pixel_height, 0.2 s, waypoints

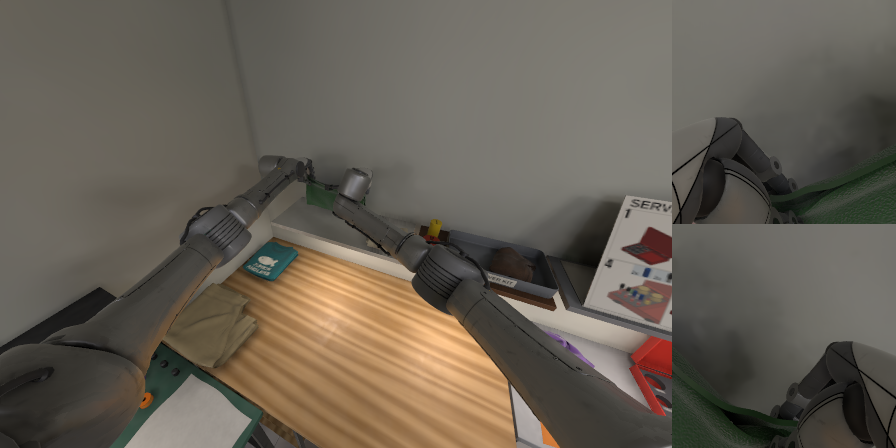R 92 393 771, 14 86 48, 24 -50 83, 2, tips 16 36 135, 26 53 135, 8 55 136, -11 52 132. L -106 394 872, 21 87 45, -36 50 -79, 3, tips 16 -38 134, 26 -56 136, 10 -60 137, -11 -51 131. Base. Head 8 35. Camera 861, 0 58 82, 100 0 0

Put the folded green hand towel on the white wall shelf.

R359193457501500499498t507549474i492475487m497485492r500501500 L309182457500500500497t506455476i492526485m495516491r500500500 E500500
